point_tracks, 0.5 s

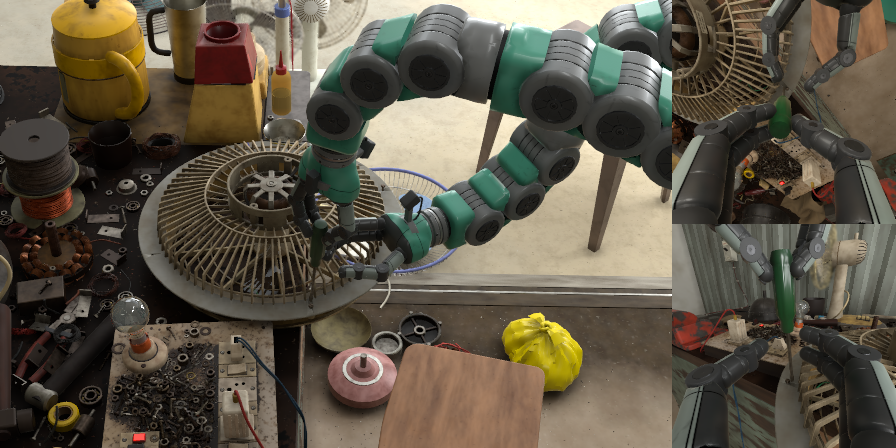R 6 52 1449, -87 29 -40, -49 -62 61, 31, tips 0 -24 146, 12 23 147, -12 24 147. L -21 10 1382, -12 69 71, 71 56 -42, 11, tips 0 14 145, 12 -15 145, -12 -14 145. Camera 1163, 3 -74 -67
0: (407.1, 234.3, 1.497)
1: (347.4, 269.5, 1.433)
2: (330.5, 247.4, 1.465)
3: (0.000, -0.024, 0.146)
4: (0.012, 0.023, 0.147)
5: (-0.012, 0.024, 0.147)
10: (330.3, 168.1, 1.296)
11: (328.0, 236.5, 1.375)
12: (312.3, 223.8, 1.388)
13: (0.000, 0.014, 0.145)
14: (0.012, -0.015, 0.145)
15: (-0.012, -0.014, 0.145)

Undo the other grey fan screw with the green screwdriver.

0: (407.1, 234.3, 1.497)
1: (347.4, 269.5, 1.433)
2: (330.5, 247.4, 1.464)
10: (329.4, 166.6, 1.292)
11: (324.6, 233.3, 1.374)
12: (314.5, 225.3, 1.382)
13: (0.000, -0.010, 0.133)
14: (0.012, 0.008, 0.134)
15: (-0.012, 0.004, 0.138)
